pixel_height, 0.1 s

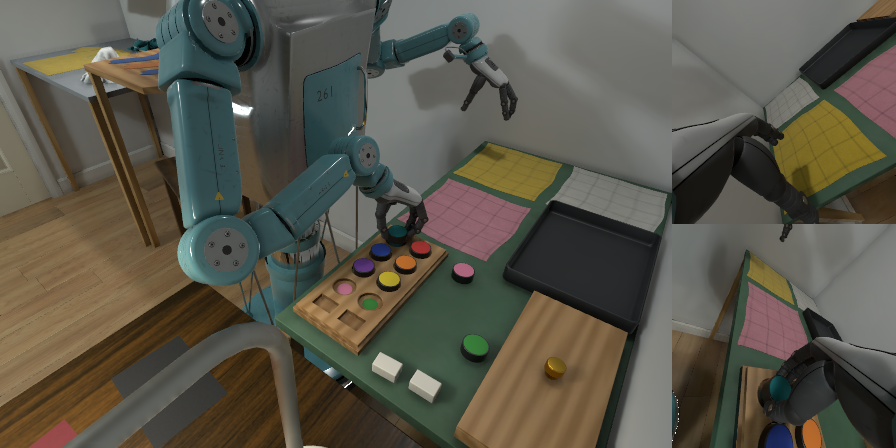R 126 508 649, 0 100 0, 97 0 26, 35, tips 16 20 124, 21 70 125, 4 70 125. L 408 408 1052, 0 100 0, -84 0 54, 96, tips 15 12 123, 21 -106 124, 4 -106 125. Base. Camera 552, 0 60 80, 100 1 0

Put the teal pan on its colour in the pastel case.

R396231041500500500485t501511498i499493498m500497499
